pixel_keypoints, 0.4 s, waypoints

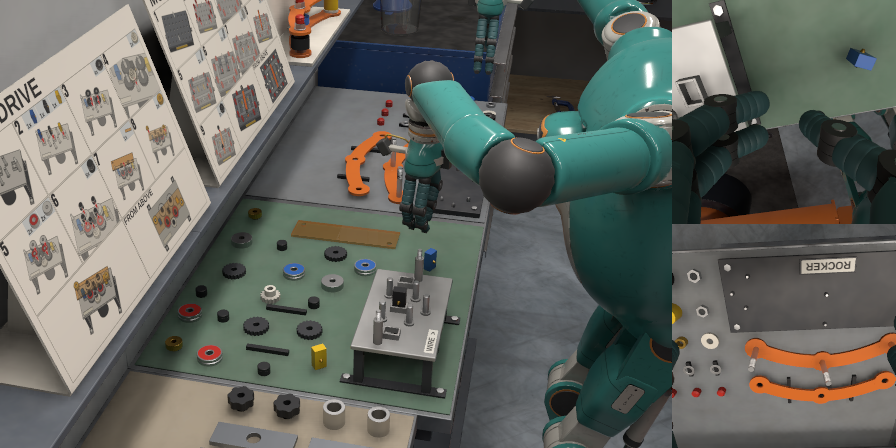R 313 -354 1880, 0 86 52, -22 50 -83, 126, tips 0 -75 146, 12 74 147, -12 74 147. L 144 -10 1495, 0 86 50, 47 -45 76, 18, tips 0 18 145, 12 -17 147, -12 -17 146. Base. Camera 919, 0 -86 -52

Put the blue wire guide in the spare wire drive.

R653161500651228500645264500 L598430578598512574589524579t500499500i500500500m500501500 B500500500
